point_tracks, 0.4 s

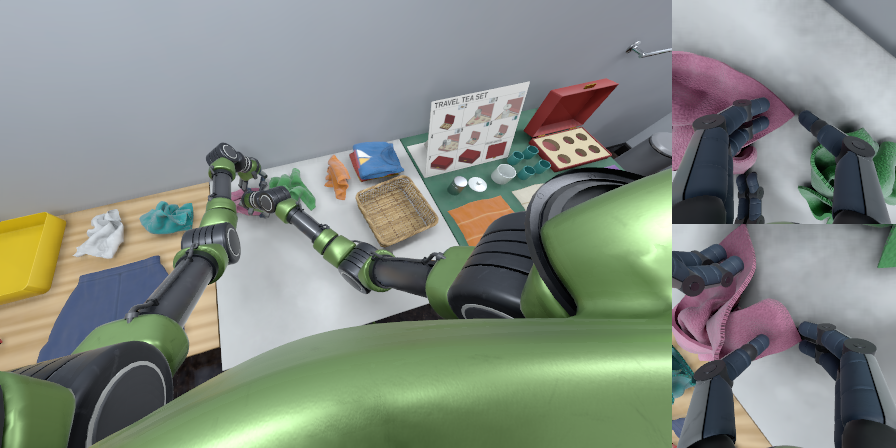R -317 -52 908, -28 21 94, 93 32 21, 32, tips 0 -25 145, 12 24 146, -12 24 147. L -340 -154 966, -11 44 89, 74 -56 37, 32, tips 0 25 145, 12 -24 147, -12 -24 147. Base. Camera 1602, 0 -44 -90
0: (253.6, 200.8, 0.796)
1: (248.6, 207.7, 0.903)
2: (261.7, 212.0, 0.914)
3: (0.000, -0.025, 0.145)
4: (0.012, 0.024, 0.146)
5: (-0.012, 0.024, 0.147)
10: (248.1, 167.8, 0.859)
11: (259.9, 183.4, 0.975)
12: (249.2, 189.6, 0.956)
13: (0.000, 0.025, 0.145)
14: (0.012, -0.024, 0.147)
15: (-0.012, -0.024, 0.147)
base: (0.000, 0.000, 0.000)

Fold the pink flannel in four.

0: (253.0, 200.8, 0.797)
1: (249.3, 208.1, 0.905)
2: (259.9, 211.6, 0.914)
3: (0.000, -0.020, 0.145)
4: (0.012, 0.019, 0.146)
5: (-0.012, 0.019, 0.147)
10: (247.7, 168.0, 0.859)
11: (258.6, 184.1, 0.973)
12: (249.8, 189.3, 0.957)
13: (0.000, 0.021, 0.145)
14: (0.012, -0.019, 0.147)
15: (-0.012, -0.019, 0.147)
